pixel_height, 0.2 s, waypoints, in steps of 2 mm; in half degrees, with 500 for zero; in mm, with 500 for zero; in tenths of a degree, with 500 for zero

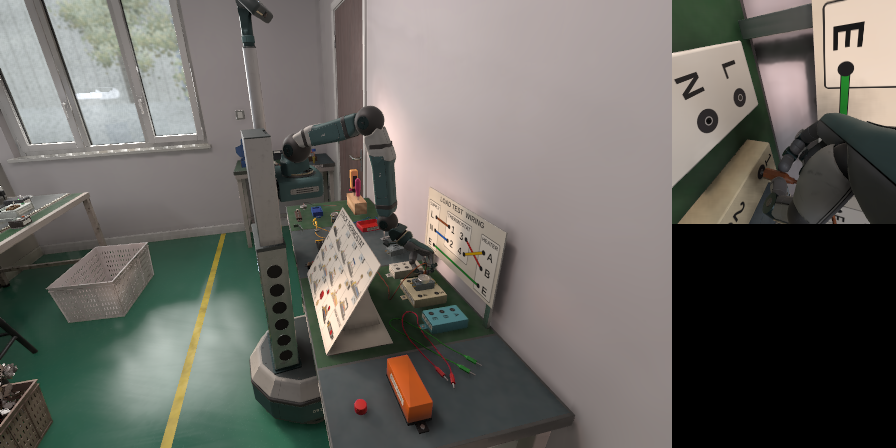R 298 638 966, 9 75 -65, 99 2 16, 3, tips 18 32 107, 20 55 108, 6 45 63. Base. Camera 1491, -2 40 92, 100 4 0

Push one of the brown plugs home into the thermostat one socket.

R426274426500500500512t499490501i499512500m500499505 B500500500
